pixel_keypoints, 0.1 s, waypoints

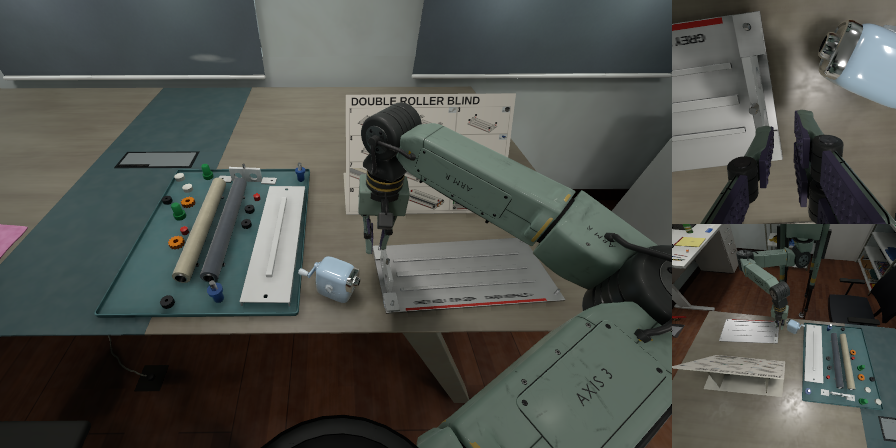R 83 34 657, 0 71 71, -100 -4 4, 16. Base. Head 2 45. Camera 1344, 0 -71 -70

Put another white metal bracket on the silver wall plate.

R505426519512500510496493523 B500500500 E501500
